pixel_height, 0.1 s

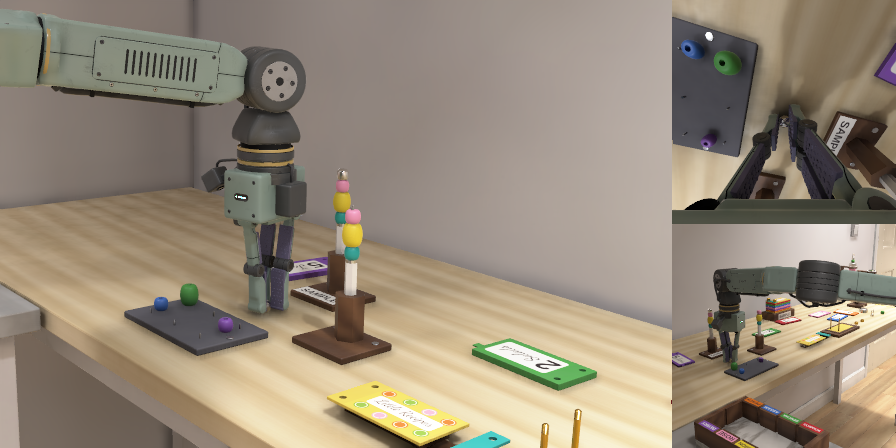R -73 322 1019, 0 100 0, 55 0 83, 12. Camera 343, 1 23 97, 100 -3 0

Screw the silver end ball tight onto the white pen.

R264280037500497500496
